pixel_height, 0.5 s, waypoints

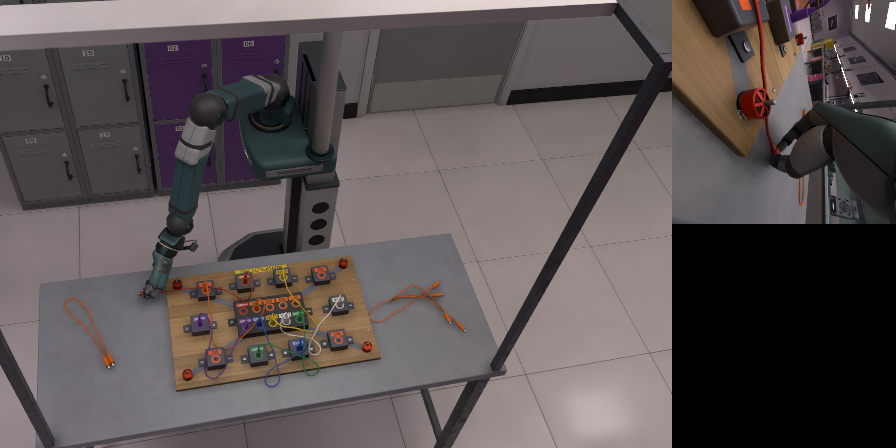R -383 1832 1204, -55 83 -8, 7 -5 -100, 1, tips 15 35 123, 16 58 124, 7 45 63. Base. Camera 1846, 8 77 63, 100 -10 0

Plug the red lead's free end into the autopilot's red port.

R146295010491480536499t501507498i501494498m500500501 B500500500
